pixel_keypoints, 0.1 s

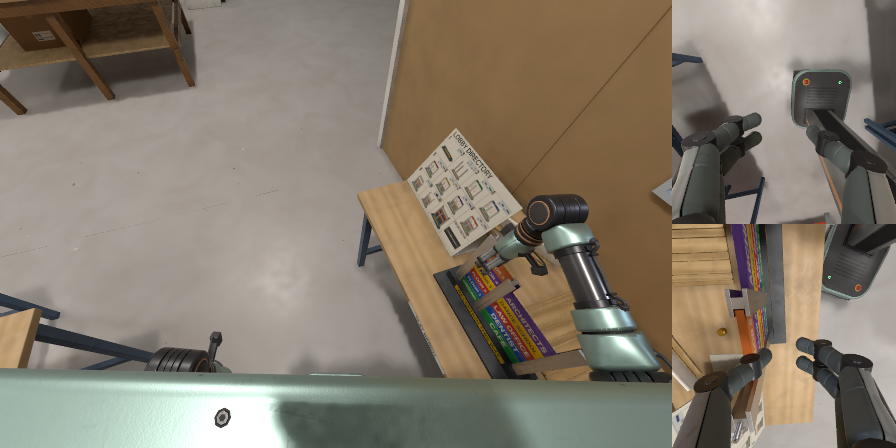R 413 109 706, -4 56 82, -94 25 -22, 26, tips 0 -22 146, 12 21 146, -12 21 147. L -250 359 604, -3 55 83, 100 7 -1, 49, tips 0 34 146, 12 -32 146, -12 -32 146. Base. Camera 942, 0 -55 -83

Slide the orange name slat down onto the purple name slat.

R672530489653559492636568489t500500500i500501500m500501500 L369728500406735500373732500t500500500i500500500m500500500 B500500500
